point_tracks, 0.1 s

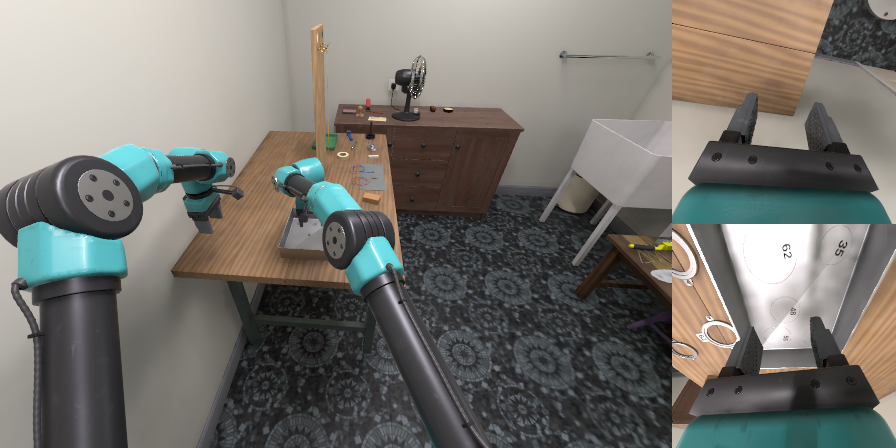R -84 -11 979, 0 76 65, -100 4 -5, 60. L -372 -7 839, 0 77 64, -9 64 -77, 60. Camera 692, 0 -77 -63
0: (308.9, 191.0, 0.900)
1: (322.4, 219.3, 0.981)
2: (299.3, 220.1, 0.977)
10: (197.3, 186.4, 0.763)
11: (203.8, 229.6, 0.809)
12: (215.3, 212.6, 0.870)

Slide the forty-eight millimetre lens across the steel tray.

0: (309.1, 195.7, 0.910)
1: (322.5, 223.4, 0.990)
2: (299.6, 224.3, 0.986)
10: (197.2, 186.4, 0.763)
11: (203.8, 229.6, 0.809)
12: (215.3, 212.6, 0.870)
